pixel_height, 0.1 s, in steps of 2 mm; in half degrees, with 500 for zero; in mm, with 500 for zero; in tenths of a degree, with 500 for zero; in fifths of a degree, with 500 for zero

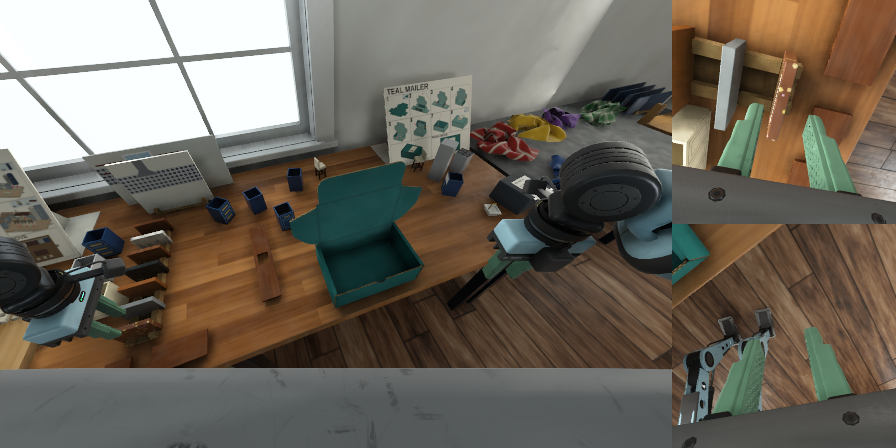R 307 374 200, 1 100 -1, 100 -1 0, 34. L -439 464 135, 0 100 -1, 37 -1 -93, 34. Base. Head 0 50. Camera 1361, 0 77 64, 100 0 0

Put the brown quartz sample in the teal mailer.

R501270493 L126327430500501500500 B500500500
